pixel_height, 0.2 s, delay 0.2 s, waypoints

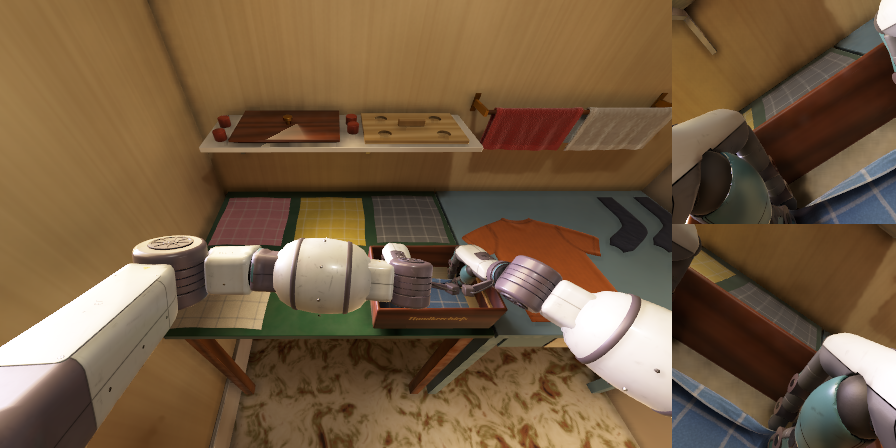R 346 638 408, 0 99 13, 0 -13 99, 0, tips 22 47 154, 30 66 155, 6 65 155. L 161 638 413, -1 99 14, 0 14 -99, 0, tips 17 -47 154, 26 -63 155, 5 -62 155. Base. Head 0 46. Camera 682, 0 72 70, 100 0 0

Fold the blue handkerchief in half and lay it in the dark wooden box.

R455276042500500500500t502531487i498480491m501489494 L390274043500500500500t507470488i502520492m501509495 B501500500
